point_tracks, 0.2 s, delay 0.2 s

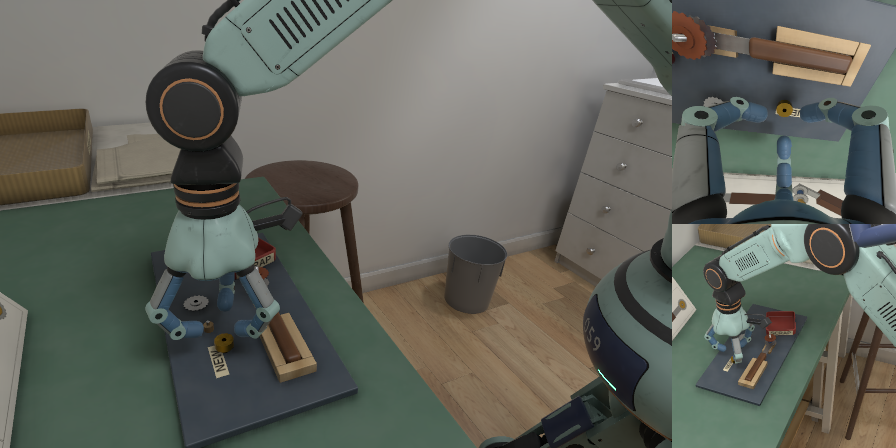R -129 114 509, -4 88 47, 6 47 -88, 40, tips 0 -29 133, 24 14 133, -24 14 133. Base. Camera 396, 4 -88 -48
0: (210.8, 231.0, 0.452)
1: (224.6, 307.0, 0.535)
2: (216.0, 343.1, 0.482)
3: (0.000, -0.029, 0.133)
4: (0.024, 0.014, 0.133)
5: (-0.024, 0.014, 0.133)
base: (0.000, 0.000, 0.000)

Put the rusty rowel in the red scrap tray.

0: (228.2, 194.0, 0.483)
1: (238.9, 271.1, 0.567)
2: (231.7, 301.8, 0.513)
4: (0.025, 0.014, 0.133)
5: (-0.025, 0.015, 0.133)
